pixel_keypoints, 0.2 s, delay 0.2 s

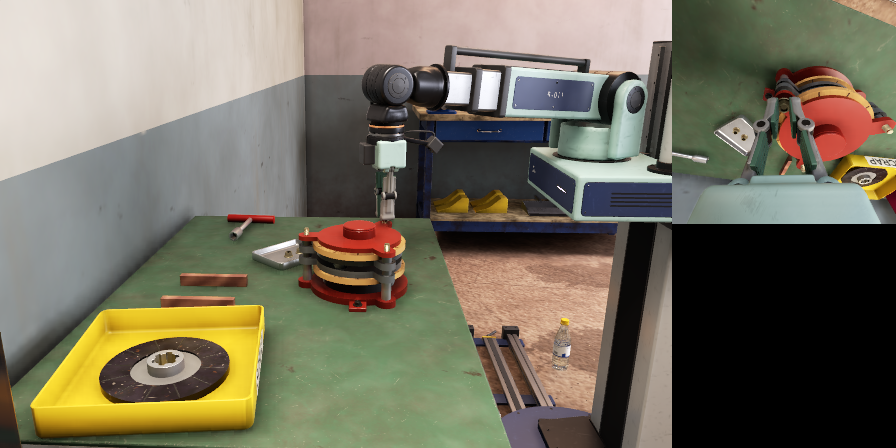R 91 -25 1080, 1 96 29, 26 28 -93, 12. Base. Camera 401, 0 -96 -28

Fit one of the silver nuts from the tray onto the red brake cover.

R549385501551478493545482508 B500500500
